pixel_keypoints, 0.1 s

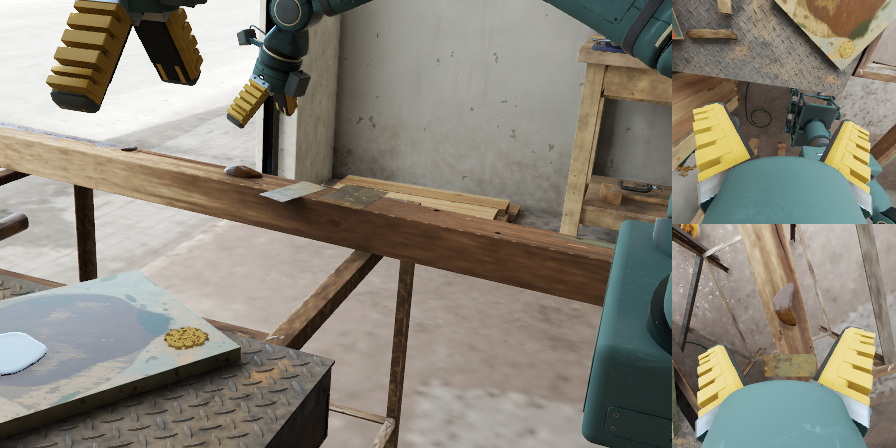R -125 -174 1319, -34 80 50, 55 -26 79, 87. L -152 -97 601, -5 94 34, 37 -30 88, 87. Camera 1254, 5 -94 -34

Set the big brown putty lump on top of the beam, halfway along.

R454229489411336490449323488 L292099500338290503250325497
